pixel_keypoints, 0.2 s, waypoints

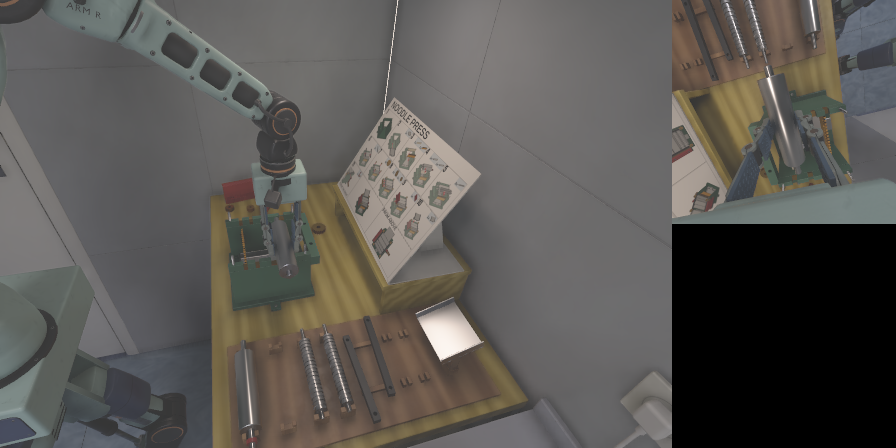R -113 41 764, -4 79 61, -96 13 -24, 38. Base. Camera 700, 4 -79 -62

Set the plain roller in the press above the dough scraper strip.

R445436554458502547437507552 B500500500
